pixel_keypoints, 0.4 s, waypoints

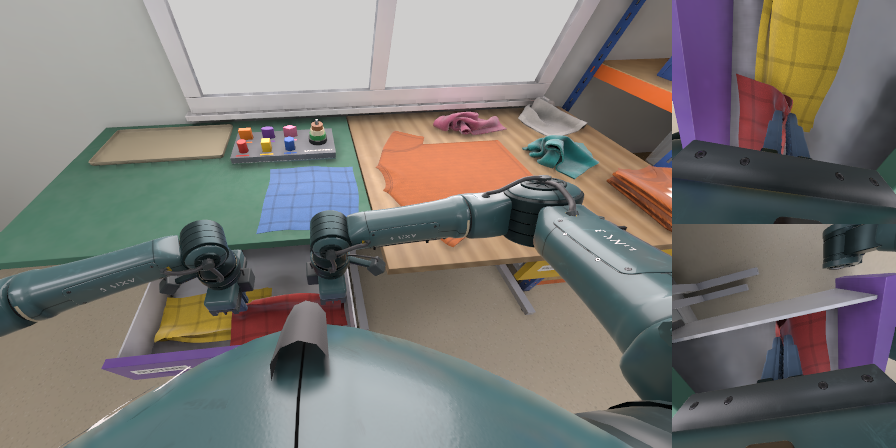R -11 153 553, -1 66 76, 11 75 -65, 3. L -202 170 541, -1 66 75, -10 -75 66, 7. Base. Head -6 49. Camera 1244, 0 -66 -75

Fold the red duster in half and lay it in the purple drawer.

R493555524493589523494607516 L389570523408605516407618524 B500500500
